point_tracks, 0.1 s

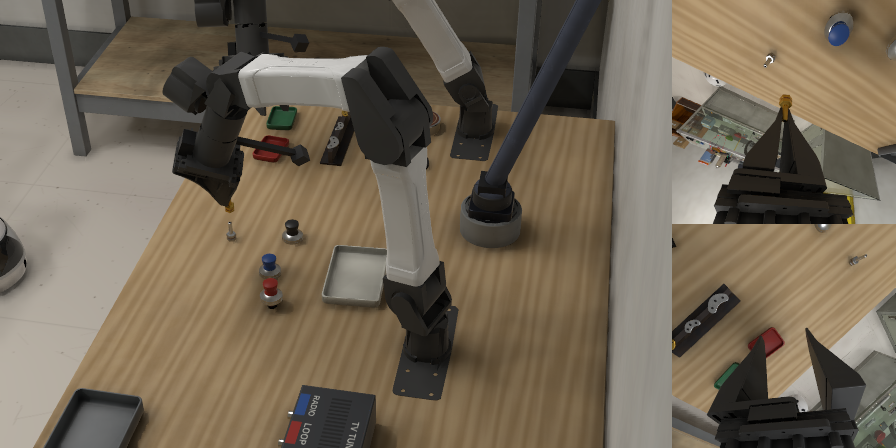R -108 -206 1941, 5 97 24, -65 21 -73, 54. L -172 -39 1719, -32 62 72, -2 75 -66, 5. Camera 1132, -3 -79 -61
0: (269.0, 36.8, 1.913)
1: (287.6, 103.1, 1.969)
2: (258.6, 108.7, 1.914)
10: (244.2, 146.2, 1.632)
11: (223.5, 203.8, 1.710)
12: (225.0, 191.8, 1.727)

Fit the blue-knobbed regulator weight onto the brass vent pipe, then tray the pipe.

0: (266.1, 44.4, 1.899)
1: (286.8, 112.7, 1.941)
2: (255.7, 116.2, 1.892)
10: (277.3, 138.5, 1.631)
11: (253.3, 190.4, 1.716)
12: (253.1, 180.2, 1.728)
